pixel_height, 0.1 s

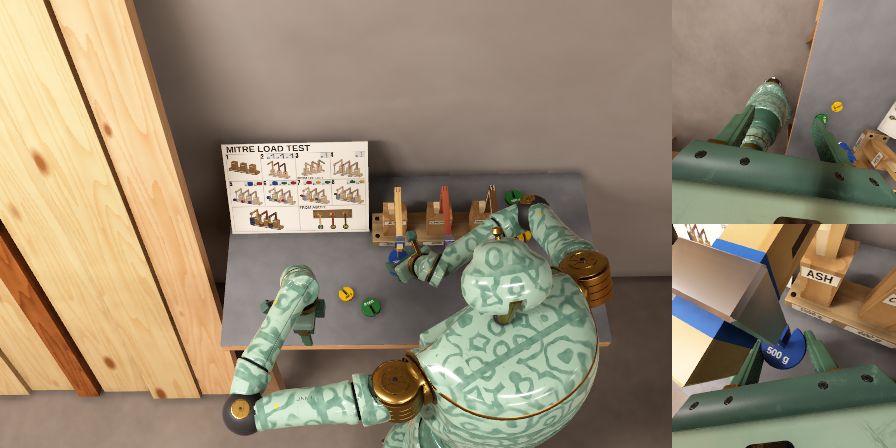R 91 1836 902, -39 76 52, 79 -1 61, 55. L -139 1651 639, 3 100 -6, 7 5 100, 78. Base. Camera 1961, -4 87 49, 100 5 0

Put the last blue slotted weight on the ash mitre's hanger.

R397259124500500500523 L309324310 B500500500
